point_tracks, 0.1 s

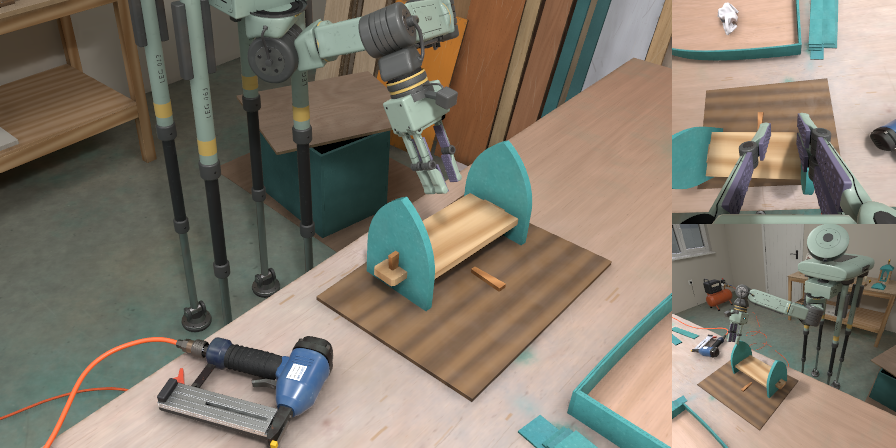R 172 -76 1157, 38 89 27, -74 47 -49, 33. Base. Camera 884, 0 -80 -59
0: (415.7, 106.5, 1.125)
1: (452.9, 168.7, 1.170)
2: (430.9, 183.0, 1.144)
base: (0.000, 0.000, 0.000)

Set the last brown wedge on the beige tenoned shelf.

0: (444.6, 119.5, 1.128)
1: (470.7, 181.4, 1.188)
2: (449.3, 195.1, 1.163)
